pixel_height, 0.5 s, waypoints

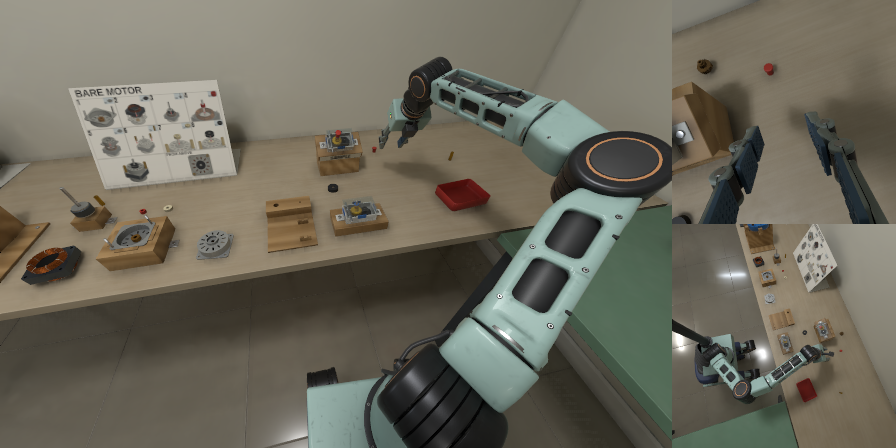R 182 383 745, -6 81 59, 99 0 11, 50. Base. Camera 502, 0 72 70, 100 0 0

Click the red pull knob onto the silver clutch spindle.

R380128110508506501500 B500500500
